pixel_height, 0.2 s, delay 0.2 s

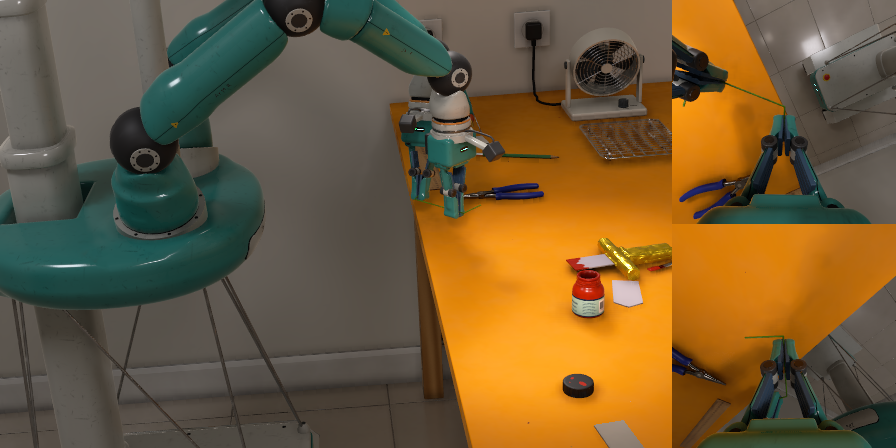R 146 715 1752, 0 100 -1, -72 -1 -69, 1. L 96 716 1839, -14 95 -28, -90 0 44, 1. Camera 766, -3 38 92, 100 7 0

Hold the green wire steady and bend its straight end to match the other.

R453207051500500500499 L423192050500534500499
